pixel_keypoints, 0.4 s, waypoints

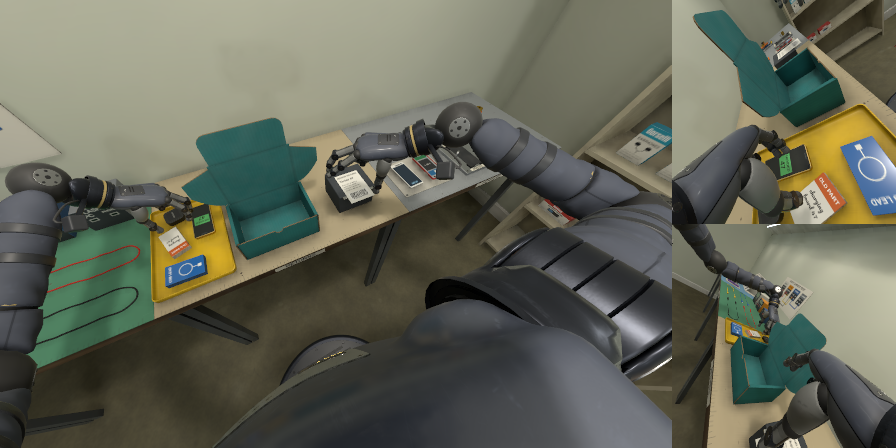R 41 -99 512, -38 48 80, -92 -31 -25, 96, tips 15 -12 123, 23 106 124, 6 106 125, -10 40 66, -21 39 60. L -424 -6 584, 1 56 83, -79 51 -34, 56, tips 15 -11 125, 24 -80 126, 6 -83 125, -10 -41 66, -22 -39 60. Base. Camera 568, 0 -56 -83

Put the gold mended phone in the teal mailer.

R545373500t500500500i499500500m499500500r500500500l500500501 L319432573331488564365470557t499507500i500491500m500493500r500500500l500500500 B500500500
